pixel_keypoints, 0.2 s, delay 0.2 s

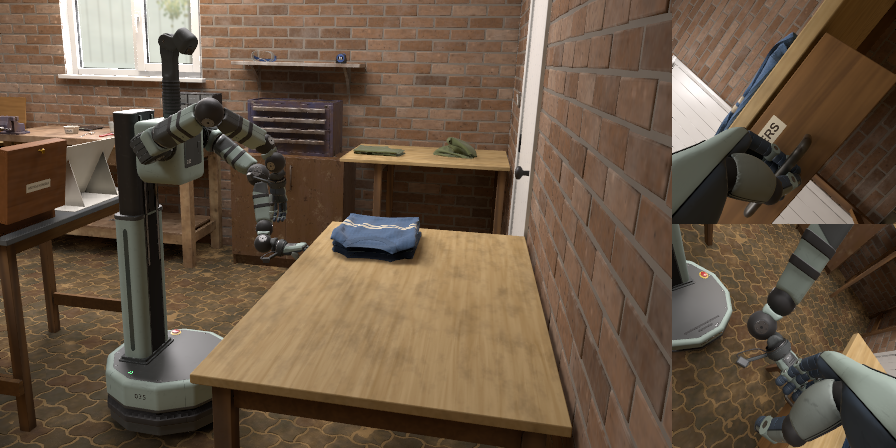R -219 -22 2158, -10 98 -14, 19 16 97, 38, tips 13 14 105, 18 65 106, 3 65 105, -11 65 102. L -92 149 2283, 67 75 4, -71 62 34, 0, tips 13 -36 103, 18 -44 105, 4 -39 102, -9 -35 100. Base. Camera 1438, 2 -97 -26

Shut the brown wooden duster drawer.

R441440500435487498440491502t500500500i500500500m500500500r500500500 L452521500471560501476553499t499500499i500499499m500497500r500497500 B500500500
